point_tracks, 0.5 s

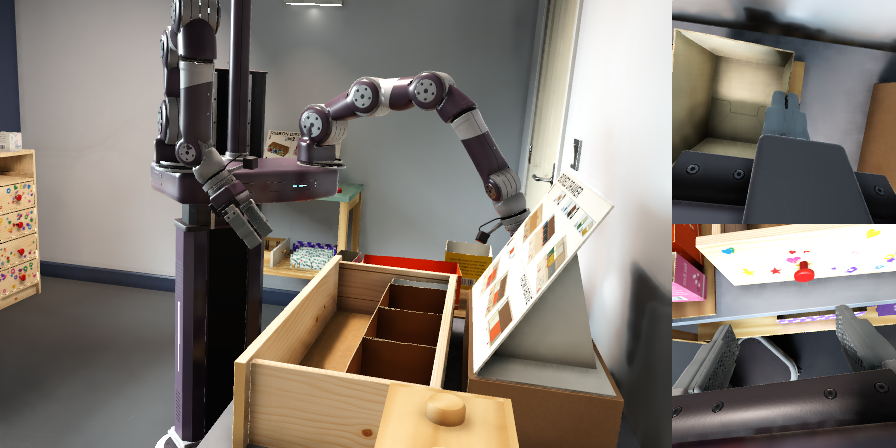R -163 24 1303, 59 80 9, -13 20 -97, 94. L 467 116 1406, 41 91 7, -25 19 -95, 1. Base. Camera 498, 6 -98 -21
0: (223.9, 188.7, 1.292)
1: (264.7, 228.7, 1.358)
2: (251.3, 240.5, 1.248)
10: (518.9, 225.8, 1.397)
11: (539.4, 274.8, 1.396)
12: (538.7, 272.4, 1.416)
base: (0.000, 0.000, 0.000)

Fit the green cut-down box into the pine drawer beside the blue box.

0: (223.6, 188.7, 1.292)
1: (264.5, 228.6, 1.358)
2: (251.1, 240.4, 1.248)
10: (521.7, 182.0, 1.375)
11: (542.5, 231.8, 1.374)
12: (541.8, 230.0, 1.393)
